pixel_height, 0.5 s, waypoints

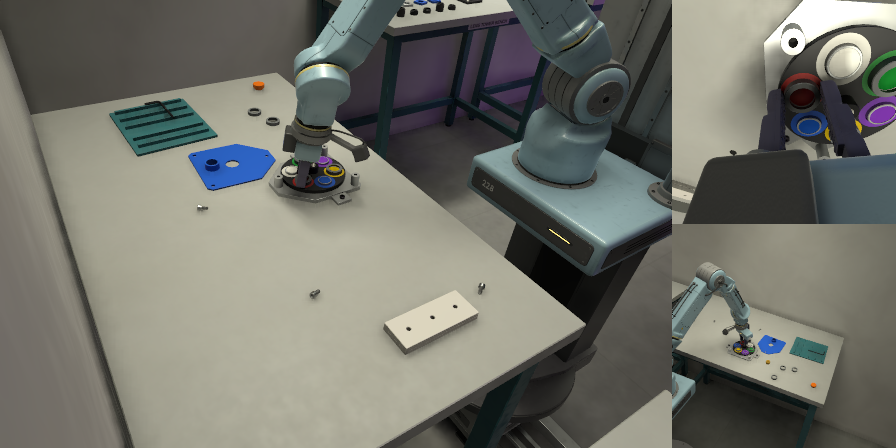R -33 507 762, -15 99 0, -3 -1 100, 30. Base. Camera 543, 4 62 78, 100 -6 0

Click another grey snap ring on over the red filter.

R300182025499500499491 B500500500
